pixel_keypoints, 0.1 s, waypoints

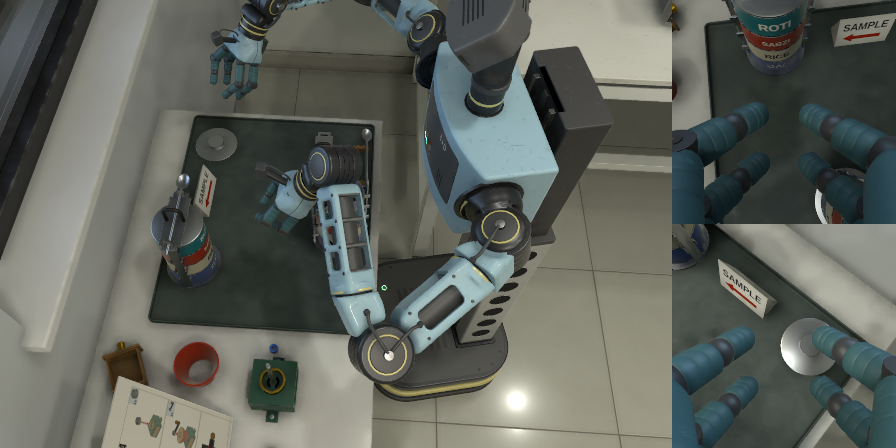R -240 -305 1361, -46 71 54, -60 -69 40, 34, tips 19 -25 131, 19 25 131, -19 25 131, -19 -26 131. L -122 -22 1160, -54 32 78, 20 -84 50, 18, tips 18 17 131, 19 -17 131, -19 -17 131, -19 17 131. Base. Camera 1260, 0 -50 -87

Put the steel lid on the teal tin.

R412222500398302501386283499i500500500m500500500r500499500 L468445500438466501432495498t500500500i500499500m500500500r500500500 B500500500
